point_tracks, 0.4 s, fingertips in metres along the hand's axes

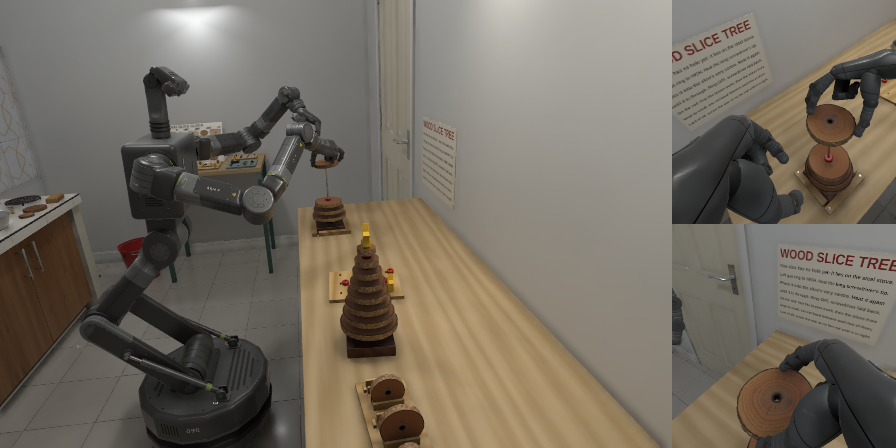R -41 -239 1623, -6 54 84, 93 -27 24, 83, tips 15 -1 124, 23 92 127, 7 101 125, -10 43 56, -22 42 51. L -107 -338 1730, -5 100 -4, -97 -4 25, 20, tips 15 -23 124, 15 -71 126, 7 -43 74, -10 -40 66, -21 -39 59. Base. Camera 628, -6 -93 -35
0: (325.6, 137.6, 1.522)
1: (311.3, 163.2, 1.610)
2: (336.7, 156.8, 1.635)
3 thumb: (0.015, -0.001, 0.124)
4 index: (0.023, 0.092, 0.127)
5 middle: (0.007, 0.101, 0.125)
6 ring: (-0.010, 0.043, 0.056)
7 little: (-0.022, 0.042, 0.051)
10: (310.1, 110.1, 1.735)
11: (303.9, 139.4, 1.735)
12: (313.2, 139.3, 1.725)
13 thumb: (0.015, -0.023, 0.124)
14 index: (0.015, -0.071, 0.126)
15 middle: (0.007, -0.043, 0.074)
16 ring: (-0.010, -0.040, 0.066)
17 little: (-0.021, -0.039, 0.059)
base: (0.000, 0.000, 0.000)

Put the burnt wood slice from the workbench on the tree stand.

0: (326.1, 148.1, 1.535)
1: (313.8, 172.4, 1.625)
2: (335.4, 166.8, 1.646)
3 thumb: (0.014, 0.012, 0.125)
4 index: (0.023, 0.090, 0.126)
5 middle: (0.007, 0.091, 0.125)
7 little: (-0.021, 0.042, 0.051)
10: (313.3, 106.0, 1.709)
11: (308.9, 135.9, 1.704)
12: (318.8, 135.4, 1.700)
16 ring: (-0.010, -0.040, 0.065)
17 little: (-0.022, -0.039, 0.059)
